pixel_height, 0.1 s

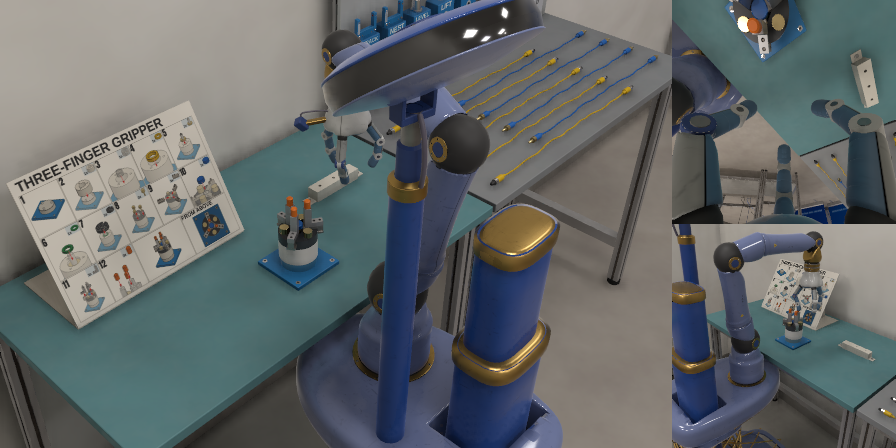R 37 962 1455, 8 100 2, 28 -4 96, 70, tips 0 -43 147, 38 21 147, -37 21 147. Base. Camera 1170, 1 61 80, 100 -1 0

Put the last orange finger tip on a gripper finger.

R356162207500500500500t500500500i500500500m500500500 B500500500
